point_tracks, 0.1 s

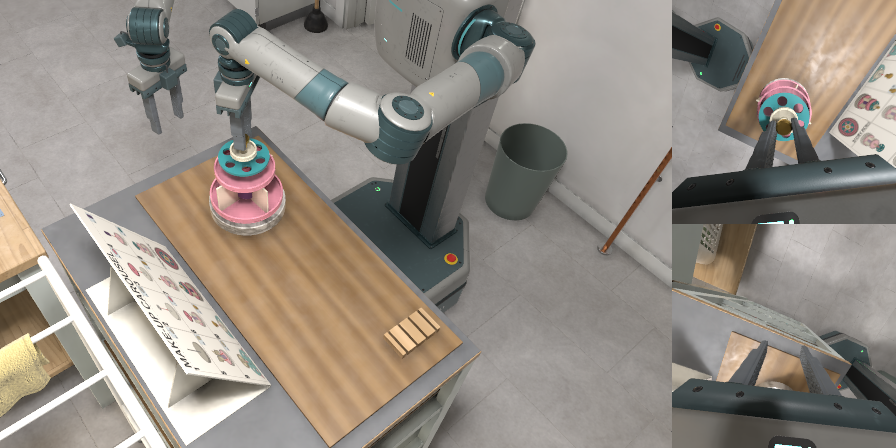R -401 -248 1474, -6 61 79, 59 -61 52, 60. L -198 -182 1314, -6 61 79, -23 76 -61, 28. Base. Camera 1175, 6 -61 -79
0: (158.2, 79.0, 1.380)
1: (154.0, 128.0, 1.453)
2: (178.6, 110.3, 1.495)
10: (238.2, 93.4, 1.219)
11: (238.0, 144.9, 1.299)
12: (245.3, 129.8, 1.328)
base: (0.000, 0.000, 0.000)

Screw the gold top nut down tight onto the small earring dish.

0: (158.1, 79.0, 1.380)
1: (153.9, 128.0, 1.453)
2: (178.6, 110.3, 1.495)
10: (238.0, 93.7, 1.220)
11: (237.5, 147.2, 1.297)
12: (245.6, 128.0, 1.333)
